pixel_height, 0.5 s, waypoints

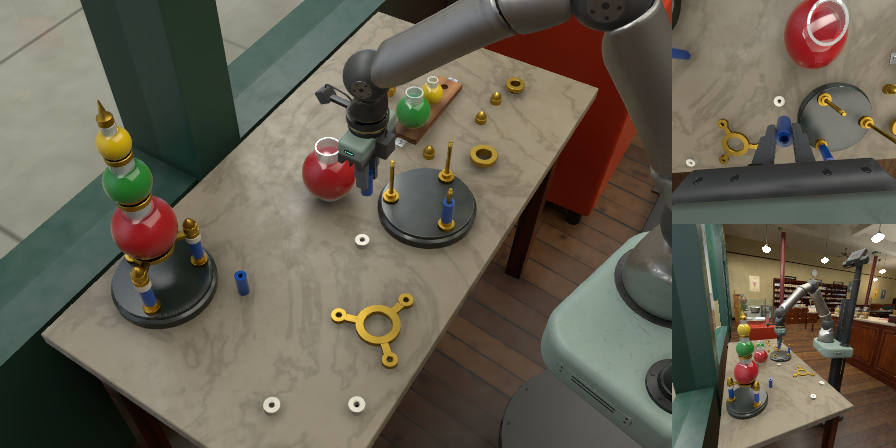R 29 907 858, 0 100 0, 55 0 84, 20. Base. Camera 1085, -2 77 64, 100 3 0

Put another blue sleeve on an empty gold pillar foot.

R392139192500500500480 B500500500
